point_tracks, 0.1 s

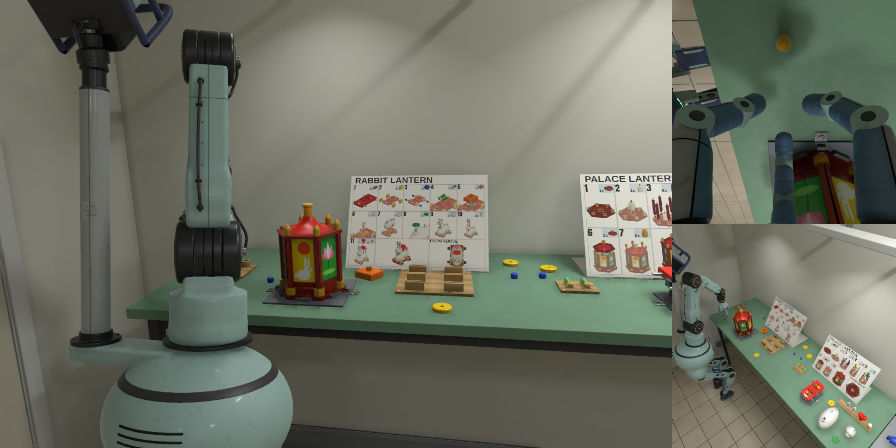R -302 101 1351, 5 98 21, 67 -19 72, 38, tips 0 -27 147, 23 14 146, -24 14 146. Base. Camera 1274, -4 -98 -21
0: (214.9, 216.6, 1.325)
1: (209.8, 264.2, 1.330)
2: (228.4, 258.9, 1.371)
3: (0.000, -0.027, 0.147)
4: (0.023, 0.014, 0.146)
5: (-0.024, 0.014, 0.146)
base: (0.000, 0.000, 0.000)

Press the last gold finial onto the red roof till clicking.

0: (204.3, 229.1, 1.338)
1: (198.9, 276.2, 1.343)
2: (217.7, 270.6, 1.385)
